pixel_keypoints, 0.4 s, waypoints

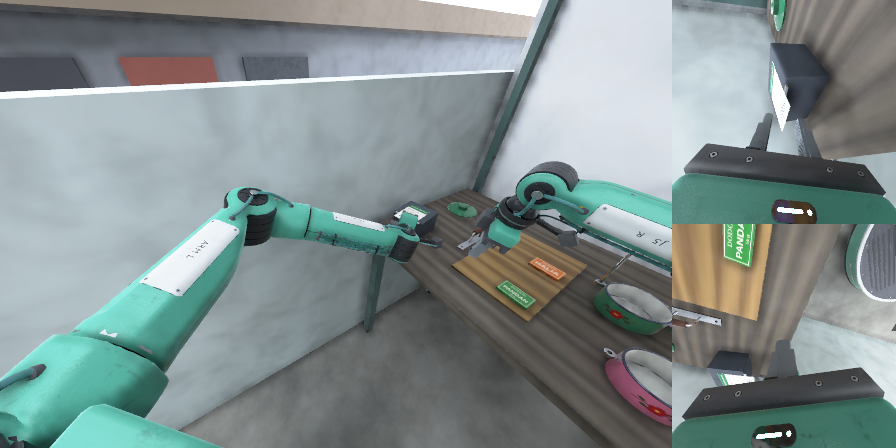R 343 68 553, -14 65 75, -55 58 -61, 0. L 235 -7 765, 32 -29 90, -27 89 38, 34. Base. Camera 537, 0 -80 -60

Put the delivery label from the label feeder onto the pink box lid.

R672491500638534504637545496 L567506531566494518568486535 B500500500
